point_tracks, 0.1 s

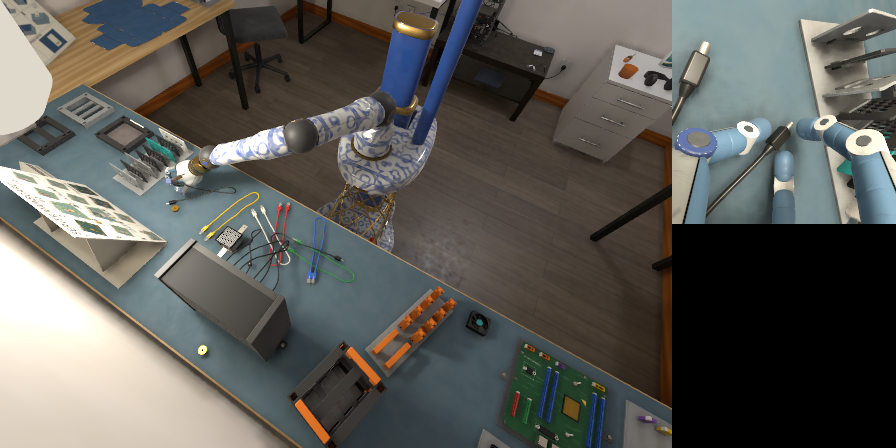R -590 -155 1144, -76 24 61, -18 -97 15, 26, tips 0 -21 146, 18 10 147, -18 11 146. Base. Camera 953, 7 -52 -85
0: (191.0, 170.2, 1.072)
1: (176.2, 187.0, 1.141)
2: (174.9, 175.3, 1.148)
3: (0.000, -0.021, 0.146)
4: (0.018, 0.010, 0.147)
5: (-0.018, 0.011, 0.146)
base: (0.000, 0.000, 0.000)

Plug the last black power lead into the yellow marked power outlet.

0: (191.5, 170.8, 1.076)
1: (176.4, 187.6, 1.145)
2: (175.2, 175.8, 1.152)
3: (0.000, -0.021, 0.147)
4: (0.017, 0.010, 0.146)
5: (-0.019, 0.011, 0.147)
